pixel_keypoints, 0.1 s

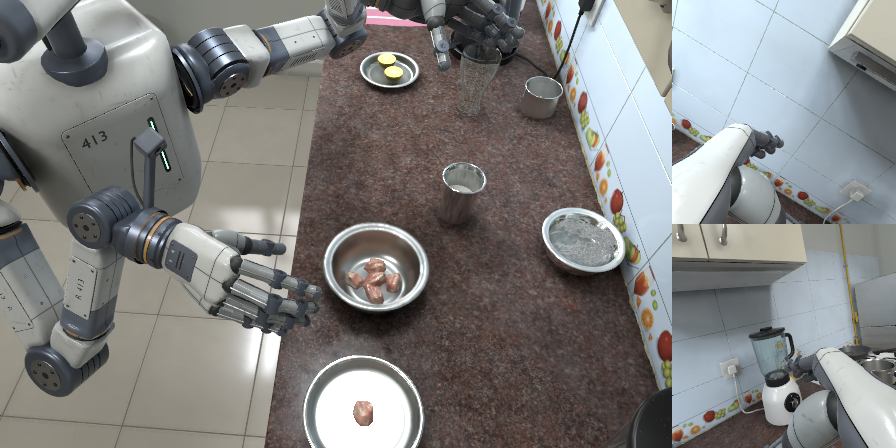R -50 53 585, 86 18 47, 38 39 -84, 96, tips 15 -12 123, 21 106 124, 4 106 125, -13 107 122, -28 104 102. L 187 -229 666, 47 86 -18, -87 42 -28, 96, tips 15 12 123, 21 -106 124, 4 -106 125, -13 -107 122, -28 -104 102. Camera 804, 0 -62 -79

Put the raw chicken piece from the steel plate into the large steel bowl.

Rt500501500i500499500m500499500r500499500l500499500
